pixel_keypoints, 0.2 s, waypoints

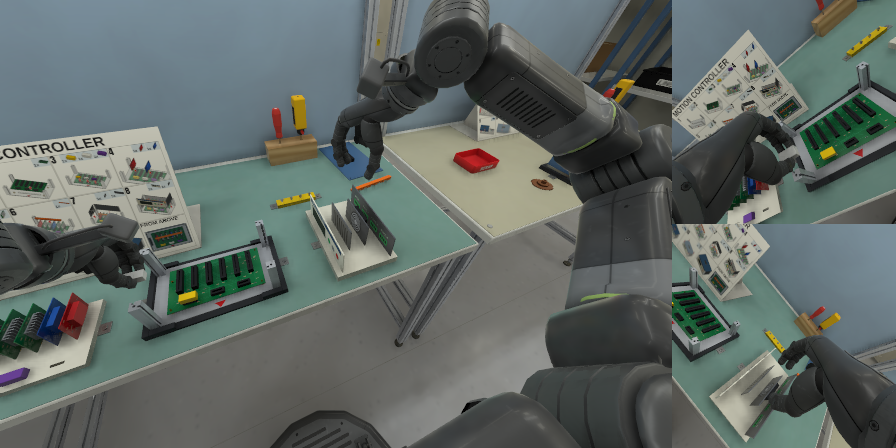R 37 -107 441, -2 71 70, -68 -53 51, 46, tips 15 16 124, 24 77 125, 6 78 125, -10 40 66, -21 40 60. L -342 85 403, -3 69 72, 39 67 -63, 11, tips 15 -34 124, 24 -59 125, 6 -60 124, -11 -42 56, -22 -42 51. Base. Camera 504, 2 -71 -70

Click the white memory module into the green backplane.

R526304501531422504508402498t500500500i500500500m500500500r500500499l500500500 L291475554332559549333545532t502480493i498511496m500508496r500500500l500500500 B500500500
